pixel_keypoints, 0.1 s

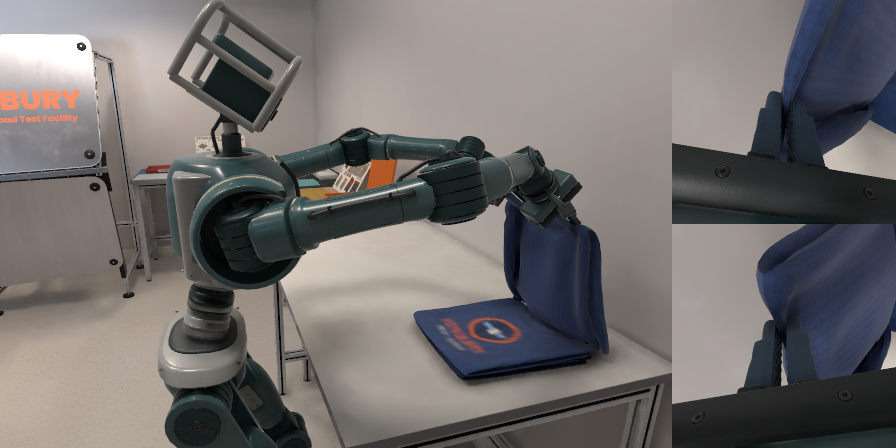R 504 -1 920, 71 53 47, -64 76 10, 7. L 470 -46 1061, 77 58 28, -60 80 1, 7. Base. Camera 581, -1 -96 -28

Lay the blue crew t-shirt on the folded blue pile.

R699455497729499498722509497 L650431498676484498685468498 B500500500
